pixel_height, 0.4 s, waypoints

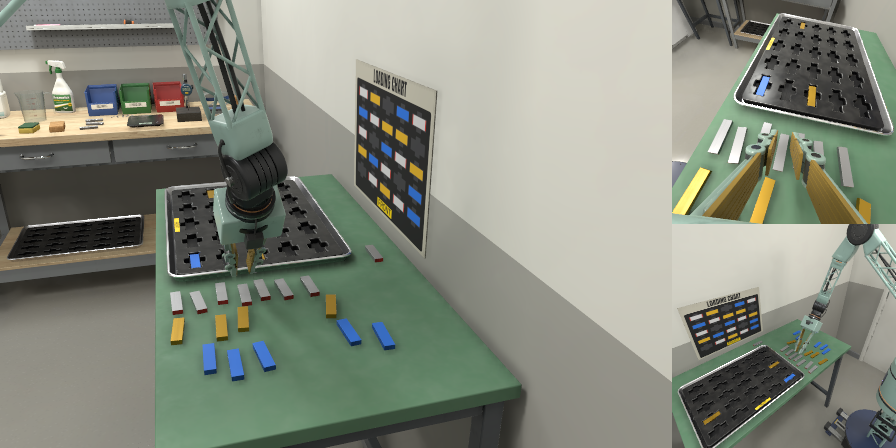R -203 566 1112, -19 81 55, 94 -1 35, 26. Base. Camera 651, 0 39 92, 100 0 0

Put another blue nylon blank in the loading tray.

R253297084498497501500 B500500500
